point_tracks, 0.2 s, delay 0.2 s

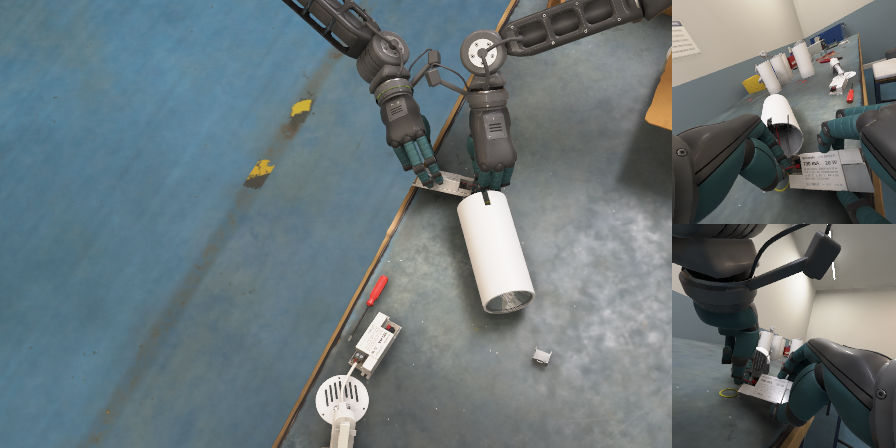R 161 -82 1548, 44 87 25, -16 34 -93, 34, tips 15 22 124, 23 71 125, 6 71 125, -10 43 56. L 232 -58 1538, -5 68 73, -24 -72 66, 0, tips 9 -48 119, 18 -46 120, 6 -44 74, -10 -40 66. Base. Camera 1352, -8 -49 -87
0: (402.4, 107.8, 1.518)
1: (433.9, 168.3, 1.573)
2: (431.8, 177.9, 1.523)
3: (0.015, 0.022, 0.124)
4: (0.023, 0.071, 0.125)
5: (0.006, 0.071, 0.125)
6: (-0.010, 0.043, 0.056)
10: (489.1, 132.2, 1.450)
11: (474.8, 183.3, 1.544)
12: (478.9, 191.7, 1.531)
13: (0.009, -0.048, 0.119)
14: (0.018, -0.046, 0.120)
15: (0.006, -0.044, 0.074)
16: (-0.010, -0.040, 0.066)
base: (0.000, 0.000, 0.000)

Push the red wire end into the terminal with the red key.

0: (397.7, 111.7, 1.515)
1: (431.6, 171.5, 1.565)
2: (431.4, 178.7, 1.528)
3: (0.018, 0.053, 0.114)
4: (0.022, 0.056, 0.121)
5: (0.006, 0.057, 0.120)
10: (486.6, 129.1, 1.455)
11: (475.2, 175.8, 1.558)
12: (478.5, 197.0, 1.521)
13: (0.025, -0.015, 0.125)
14: (0.012, -0.079, 0.127)
15: (0.006, -0.044, 0.075)
